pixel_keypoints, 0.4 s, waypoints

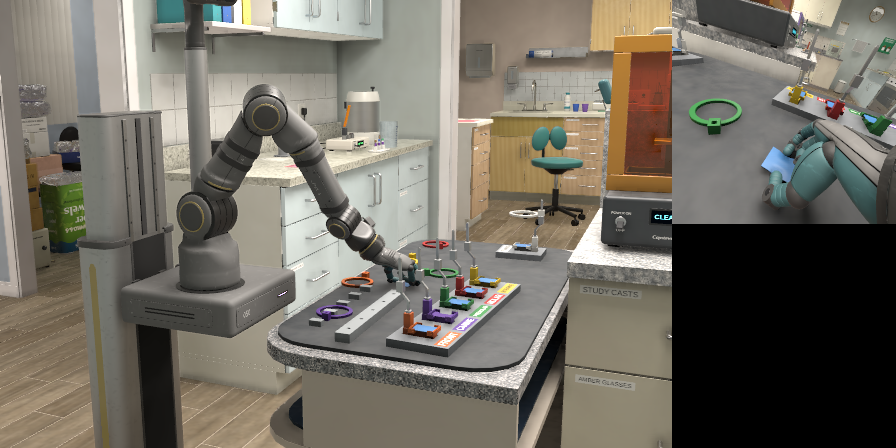R 164 141 1717, 27 77 57, 85 8 -52, 15, tips 14 19 91, 14 57 92, 5 37 56. Base. Camera 481, -1 -98 -19

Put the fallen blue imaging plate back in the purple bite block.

R558523498564580497575583499t499500500i500499499m500500503 B500500500
